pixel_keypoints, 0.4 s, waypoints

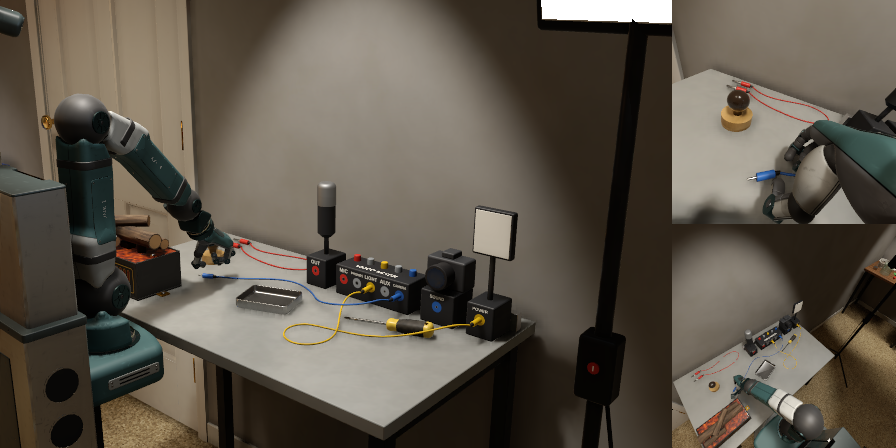R -311 108 1867, -26 83 50, 81 -9 58, 17, tips 17 24 107, 17 70 108, 6 43 74. Camera 669, 1 -96 -28

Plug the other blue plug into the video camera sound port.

R383524513368583514379580512t500500500i500500500m500500500
